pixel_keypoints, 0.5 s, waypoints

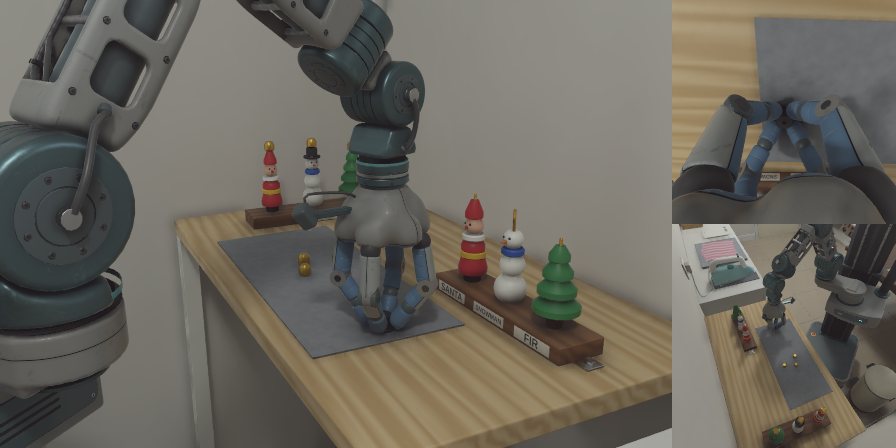R 56 106 818, 2 96 29, 35 -28 89, 16, tips 0 -17 157, 17 0 157, 0 19 157, -18 0 157. Camera 370, -2 -95 -30

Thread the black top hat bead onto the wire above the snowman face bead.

R582396485579549494583541478t500504498i493500497m500493497r506500497
